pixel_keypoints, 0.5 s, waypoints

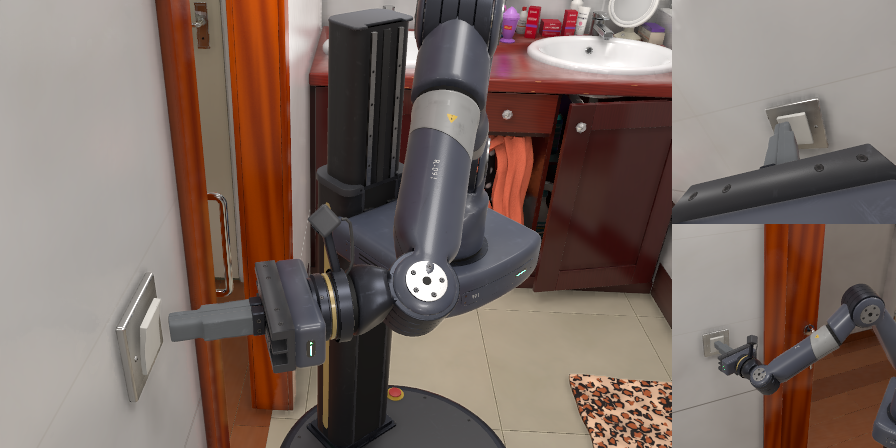R -138 92 602, -97 11 -21, -23 -49 84, 0. Camera 1545, 2 -86 -50

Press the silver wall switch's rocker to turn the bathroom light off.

R454623500325661497325637503
